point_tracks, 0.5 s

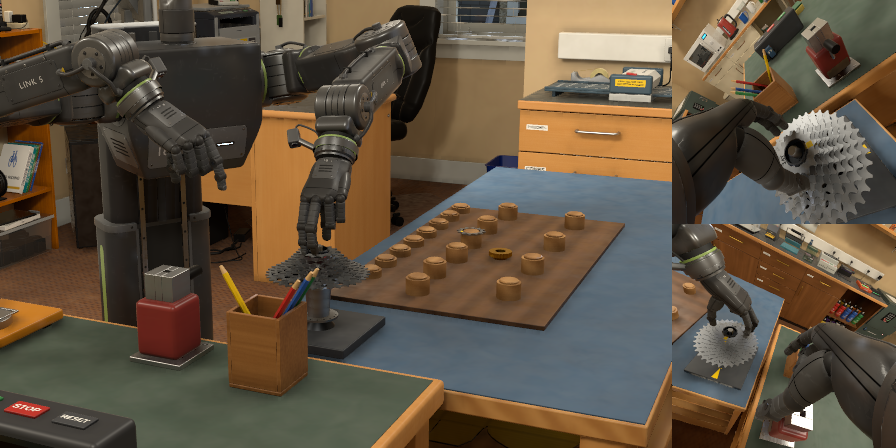R -187 -61 1432, 18 86 48, 82 14 -55, 48, tips 12 -2 105, 12 80 105, 5 37 62, -8 34 55, -18 32 50. L -25 23 1505, 3 97 26, 30 -25 92, 61, tips 12 -3 104, 20 -77 105, 5 -76 104, -8 -35 50, -18 -34 46. Base. Camera 557, -1 -97 -26
0: (175.3, 97.1, 1.374)
1: (178.8, 175.1, 1.451)
2: (216.2, 181.1, 1.413)
3: (0.012, -0.002, 0.105)
4: (0.012, 0.080, 0.105)
5: (0.005, 0.037, 0.062)
6: (-0.008, 0.034, 0.055)
7: (-0.018, 0.032, 0.050)
10: (314.5, 156.5, 1.474)
11: (326.1, 231.7, 1.542)
12: (308.1, 246.9, 1.467)
13: (0.012, -0.003, 0.104)
14: (0.020, -0.077, 0.105)
15: (0.005, -0.076, 0.104)
16: (-0.008, -0.035, 0.050)
17: (-0.018, -0.034, 0.046)
base: (0.000, 0.000, 0.000)

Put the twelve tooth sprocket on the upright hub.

0: (175.2, 96.8, 1.374)
1: (178.6, 174.8, 1.451)
2: (216.1, 180.8, 1.413)
7: (-0.017, 0.033, 0.049)
10: (314.2, 136.3, 1.467)
11: (326.8, 212.0, 1.539)
12: (306.8, 227.9, 1.456)
13: (0.012, 0.002, 0.104)
14: (0.020, -0.080, 0.105)
15: (0.005, -0.081, 0.106)
16: (-0.008, -0.034, 0.055)
17: (-0.018, -0.033, 0.048)
